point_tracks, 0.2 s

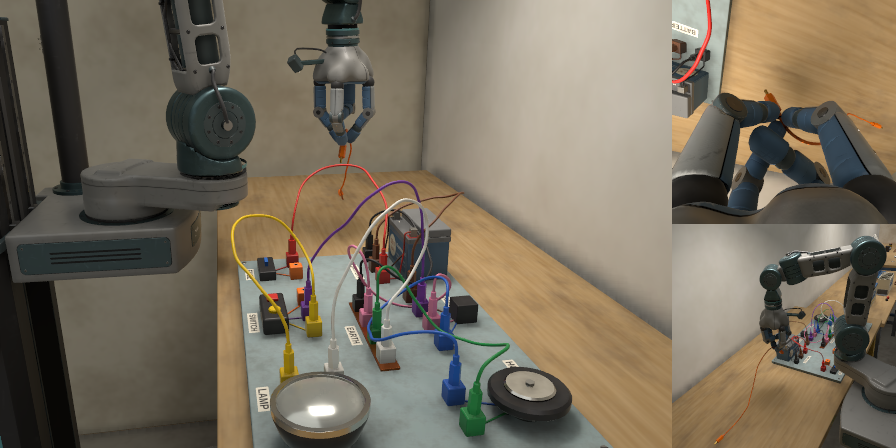R 16 -168 1102, 2 94 35, 26 -35 90, 0, tips 0 -20 157, 10 0 157, 0 -23 109, -10 0 157. Base. Camera 1247, 1 -95 -32
0: (342.4, 66.7, 1.060)
1: (342.3, 134.0, 1.093)
2: (344.9, 131.7, 1.111)
3: (0.000, -0.020, 0.157)
4: (0.010, 0.000, 0.157)
5: (0.000, -0.023, 0.109)
6: (-0.010, 0.000, 0.157)
base: (0.000, 0.000, 0.000)

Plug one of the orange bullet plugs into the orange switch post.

0: (333.1, 62.7, 0.998)
1: (335.5, 133.7, 1.034)
2: (339.8, 131.1, 1.051)
4: (0.008, 0.000, 0.156)
5: (0.000, -0.023, 0.110)
6: (-0.007, 0.000, 0.156)
